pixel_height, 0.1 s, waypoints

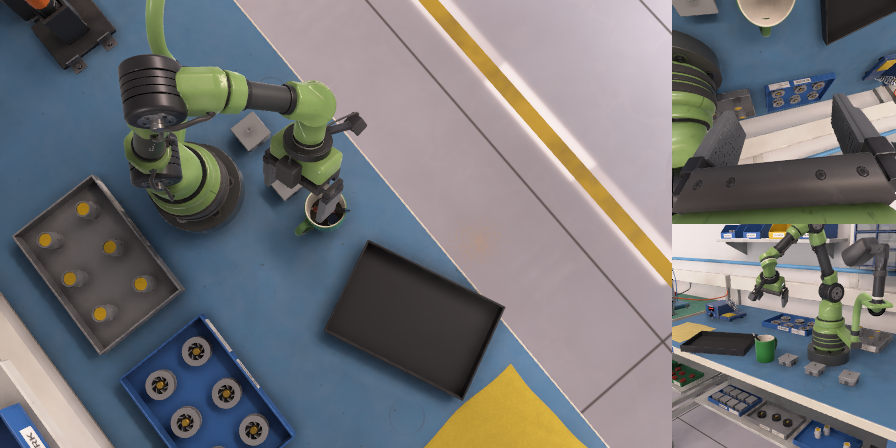R -63 797 137, -16 85 -51, 79 -19 -58, 94. Camera 1052, -1 99 11, 100 1 0

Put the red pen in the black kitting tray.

R309196223527544477460
